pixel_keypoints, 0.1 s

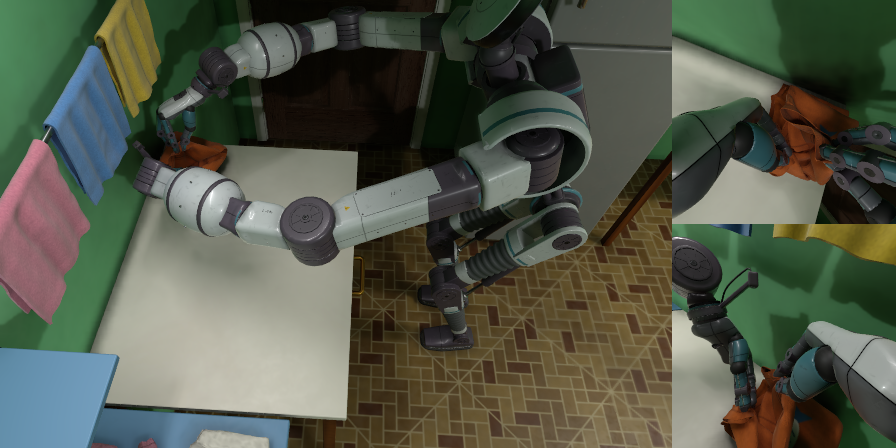R -455 -226 1424, -14 83 54, -93 7 -35, 0, tips 21 45 154, 33 61 155, 6 63 153. L -423 -146 1453, 44 -40 81, 56 -58 -59, 0, tips 18 -53 153, 28 -61 153, 4 -66 157. Base. Camera 1963, 1 -59 -81

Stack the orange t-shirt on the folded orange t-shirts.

R340321500t504529489i496482492m500493497 L326450502355422502353429502t507473489i501514494m502514493
